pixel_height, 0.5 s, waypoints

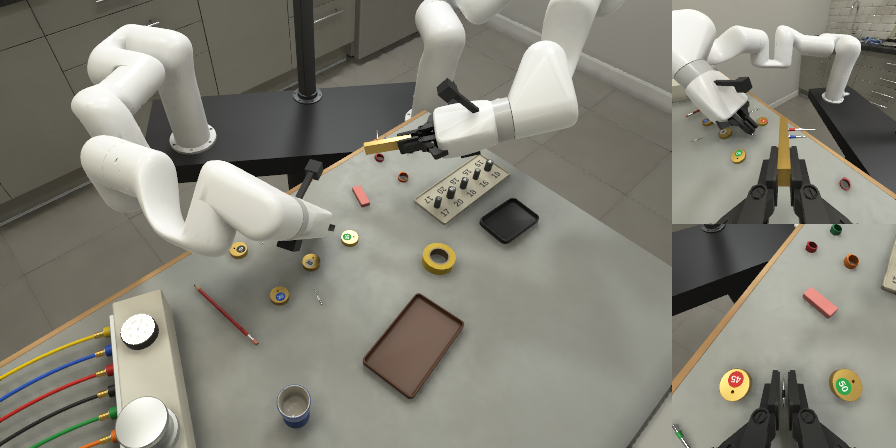R -43 713 590, 24 76 60, 93 -1 -37, 8. L 145 589 682, -94 34 5, 5 0 100, 11. Camera 757, 0 77 63, 100 0 0

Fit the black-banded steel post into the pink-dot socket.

R312224028500505500501 L411140168500500500489
